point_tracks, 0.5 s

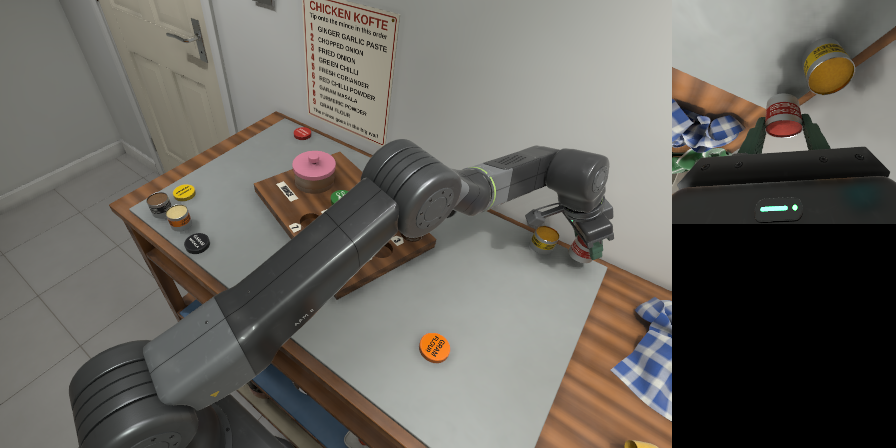R 532 41 829, 49 57 66, -10 -71 70, 49. Base. Camera 701, 0 -70 -71
0: (582.6, 208.4, 0.750)
1: (596.3, 254.7, 0.805)
2: (578.3, 230.4, 0.853)
base: (0.000, 0.000, 0.000)

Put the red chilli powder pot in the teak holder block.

0: (586.4, 202.4, 0.738)
1: (598.4, 247.5, 0.797)
2: (583.2, 227.5, 0.837)
